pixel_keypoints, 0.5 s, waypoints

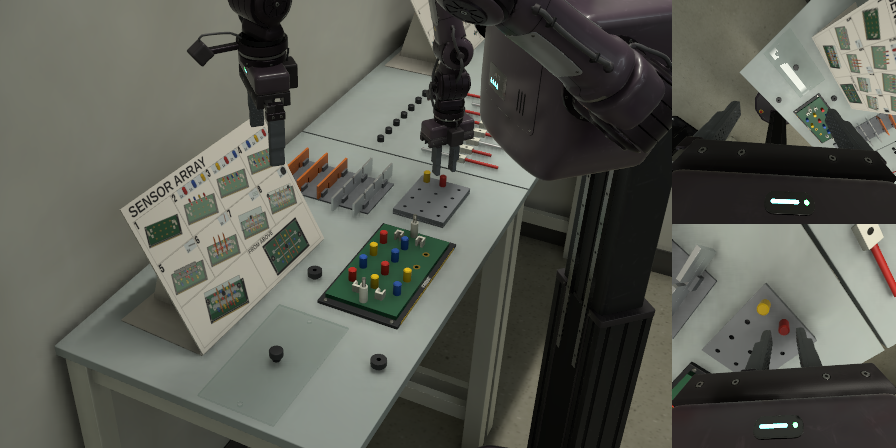R 245 -128 2059, 0 83 56, 91 -23 35, 30. L -99 -125 1302, 0 83 56, -30 -54 79, 110. Base. Camera 1967, 0 -83 -56

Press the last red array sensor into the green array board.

R609360508 L426252501420338501441400501 B500500500
